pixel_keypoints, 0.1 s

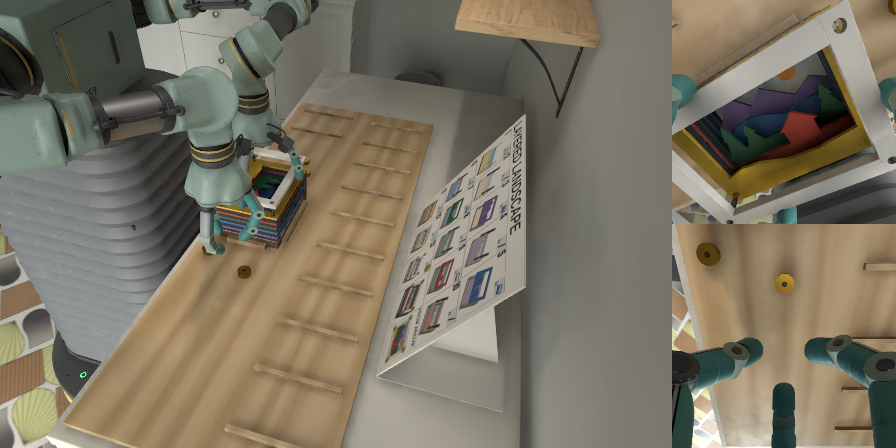R -176 19 787, -3 75 66, 69 50 -53, 36, tips 0 -26 146, 22 13 146, -22 13 146. L -148 -91 945, -3 75 66, -28 63 -72, 139, tips 0 79 147, 68 -35 147, -68 -36 147. Base. Camera 1499, 3 -75 -66

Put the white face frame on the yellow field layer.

R381425500380502501401530498t500499500i500500500m500500500 L417346500408462506437400495t500497501i481504504m519504504 B500500500
